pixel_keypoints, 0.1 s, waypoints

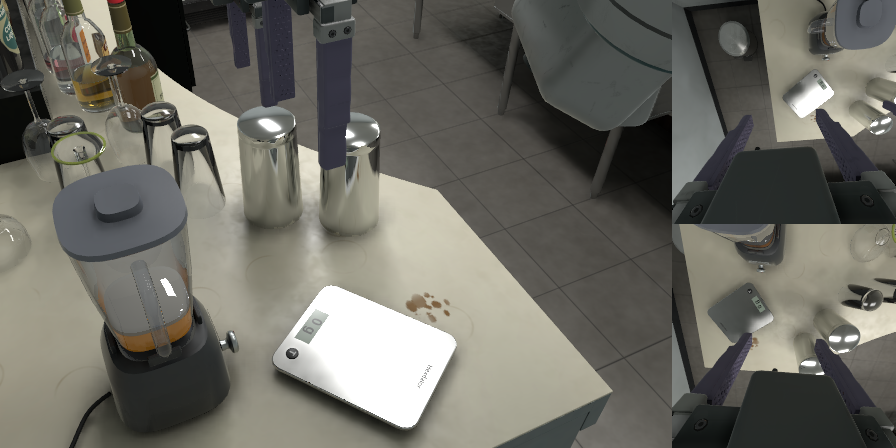R -93 -171 772, 0 72 69, -42 -63 65, 80. L -22 -78 484, 0 72 69, -42 -63 65, 80. Camera 797, 0 -72 -69

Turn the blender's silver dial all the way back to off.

hold
